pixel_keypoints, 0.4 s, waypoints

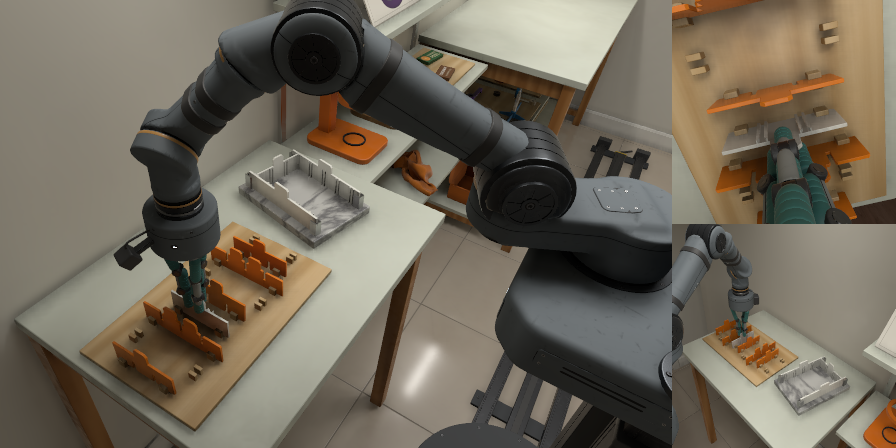R -226 124 848, -6 75 66, 100 5 3, 8. Camera 1535, 7 -75 -66

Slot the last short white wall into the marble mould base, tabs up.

R347488450351575455364576455
